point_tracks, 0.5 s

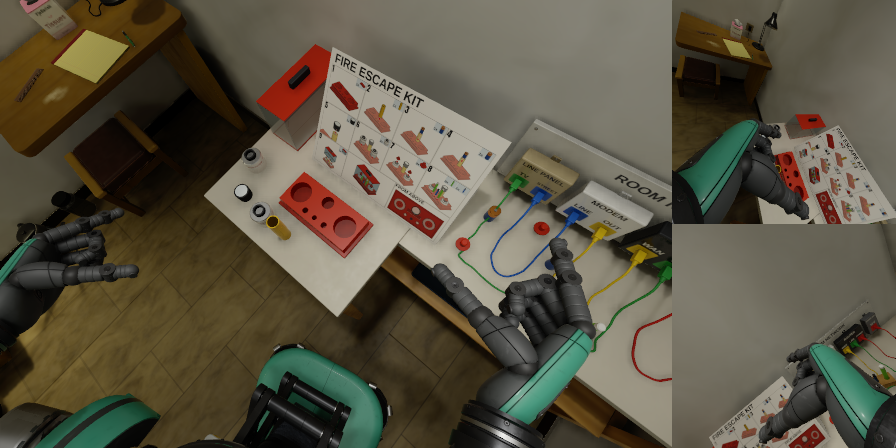R 165 38 301, -15 -81 57, 97 -23 -7, 72, tips 15 -12 123, 15 106 124, 6 44 74, -10 40 66, -21 39 60. L -283 21 394, 83 -31 47, 55 61 -57, 72, tips 15 12 123, 15 -106 124, 6 -43 74, -10 -40 66, -21 -39 60. Base. Camera 754, -13 -33 -94
0: (571.9, 396.8, 0.233)
1: (454.2, 270.8, 0.304)
2: (546.5, 250.6, 0.298)
3: (0.015, -0.012, 0.123)
4: (0.015, 0.106, 0.124)
5: (0.006, 0.044, 0.074)
6: (-0.010, 0.040, 0.066)
7: (-0.021, 0.039, 0.060)
10: (-5.0, 274.7, 0.338)
11: (124.6, 263.3, 0.368)
12: (114.8, 218.3, 0.420)
13: (0.015, 0.012, 0.123)
14: (0.015, -0.106, 0.124)
15: (0.006, -0.043, 0.074)
16: (-0.010, -0.040, 0.066)
17: (-0.021, -0.039, 0.060)
base: (0.000, 0.000, 0.000)

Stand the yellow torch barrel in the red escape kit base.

0: (574.3, 400.9, 0.231)
1: (455.6, 273.0, 0.303)
2: (548.3, 252.9, 0.296)
4: (0.016, 0.106, 0.124)
10: (-6.7, 276.9, 0.336)
11: (123.7, 265.3, 0.366)
12: (113.9, 219.7, 0.418)
14: (0.016, -0.106, 0.124)
base: (0.039, 0.032, -0.018)
